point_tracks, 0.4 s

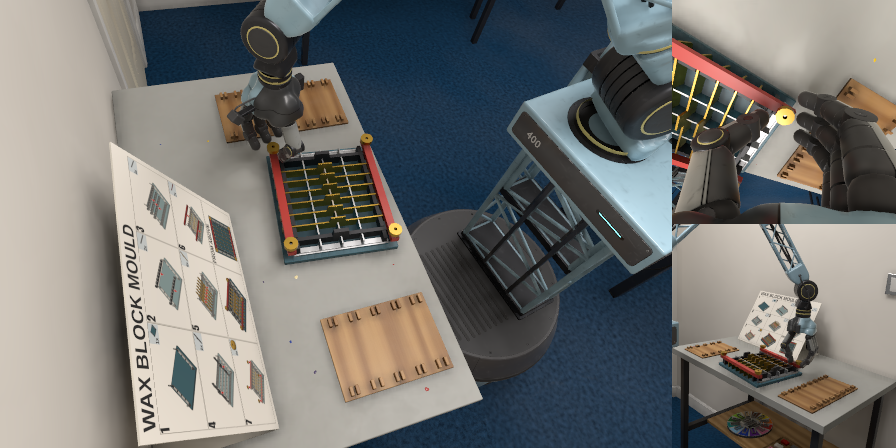R -128 -168 945, -12 50 86, -66 -68 31, 37, tips 0 -32 176, 30 26 178, 0 28 178, -30 26 178. Camera 1610, 11 -50 -86
0: (273.8, 100.4, 0.842)
1: (282.4, 151.0, 0.936)
2: (265.5, 133.9, 0.954)
3: (0.000, -0.032, 0.176)
4: (0.030, 0.026, 0.178)
5: (0.000, 0.028, 0.178)
6: (-0.030, 0.026, 0.178)

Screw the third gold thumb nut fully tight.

0: (273.7, 100.5, 0.842)
1: (287.0, 143.9, 0.947)
2: (260.4, 141.8, 0.942)
3: (0.000, -0.030, 0.176)
4: (0.030, 0.027, 0.179)
6: (-0.030, 0.028, 0.178)
